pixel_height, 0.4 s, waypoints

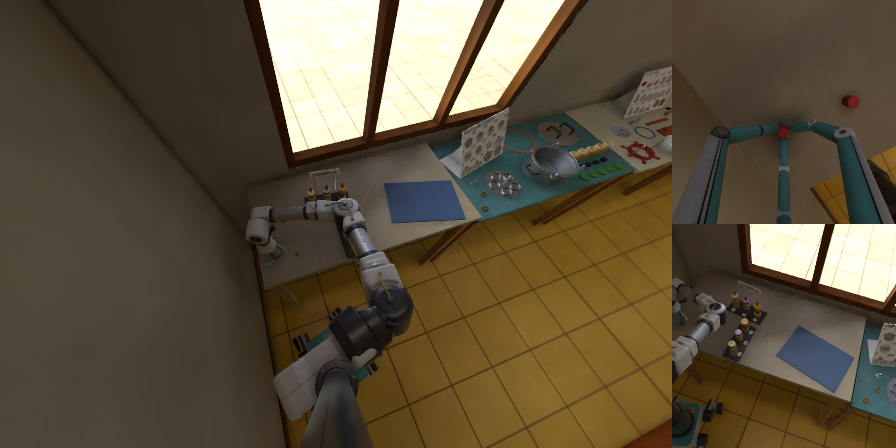R -309 1075 392, 0 100 0, 72 0 -69, 21, tips 0 -16 199, 15 9 199, -15 8 200. Base. Camera 1094, 0 88 48, 100 0 0

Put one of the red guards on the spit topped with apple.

R274257016500500500479t500508498i491494497m510495497
